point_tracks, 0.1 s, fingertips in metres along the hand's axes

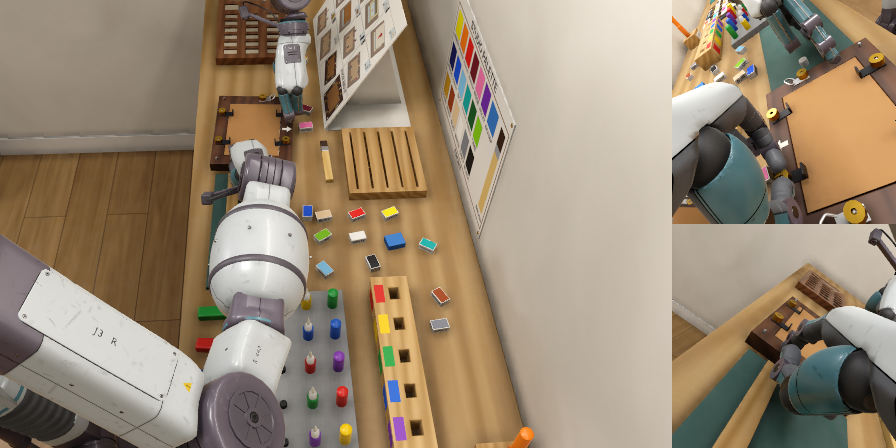R -174 -70 1328, -9 45 89, -17 -89 43, 0, tips 44 96 117, 40 136 150, 7 50 80. L -102 -241 1459, -2 66 75, -15 -75 65, 0, tips 26 -43 133, 27 -73 135, 9 -54 81. Base. Camera 988, 4 -64 -76
0: (245.9, 155.3, 1.221)
1: (248.0, 192.2, 1.323)
2: (246.8, 183.6, 1.332)
3 thumb: (0.044, 0.096, 0.117)
4 index: (0.040, 0.136, 0.150)
5 middle: (0.007, 0.050, 0.080)
10: (286.6, 67.1, 1.369)
11: (287.8, 110.0, 1.466)
12: (288.8, 115.8, 1.453)
13 thumb: (0.026, -0.043, 0.133)
14 index: (0.027, -0.073, 0.135)
15 middle: (0.009, -0.054, 0.081)
base: (0.000, 0.000, 0.000)

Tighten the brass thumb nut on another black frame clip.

0: (245.5, 160.2, 1.239)
1: (248.9, 200.7, 1.335)
2: (247.7, 192.6, 1.345)
3 thumb: (0.045, 0.096, 0.118)
4 index: (0.037, 0.110, 0.156)
10: (287.5, 68.5, 1.371)
11: (289.0, 111.1, 1.468)
12: (288.0, 117.0, 1.455)
13 thumb: (0.025, -0.056, 0.126)
14 index: (0.029, -0.060, 0.128)
15 middle: (0.009, -0.055, 0.079)
